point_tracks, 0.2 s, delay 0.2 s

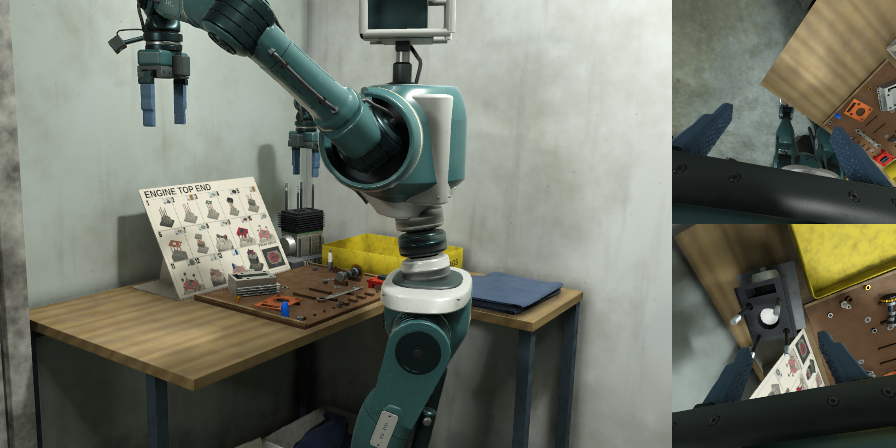R -92 -156 2147, -2 98 18, 70 14 -70, 74. L -313 -193 1312, -1 98 18, 24 -17 96, 110. Base. Camera 1330, 2 -98 -18
0: (305.2, 130.7, 2.125)
1: (294.3, 169.5, 2.179)
2: (315.1, 172.4, 2.114)
10: (162.5, 50.7, 1.290)
11: (180.1, 116.9, 1.374)
12: (147.0, 118.9, 1.249)
base: (0.000, 0.000, 0.000)

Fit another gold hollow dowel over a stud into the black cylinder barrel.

0: (326.7, 146.3, 2.059)
1: (319.6, 186.7, 2.097)
2: (332.1, 188.5, 2.063)
10: (162.9, 50.6, 1.290)
11: (180.4, 116.7, 1.374)
12: (147.4, 118.7, 1.249)
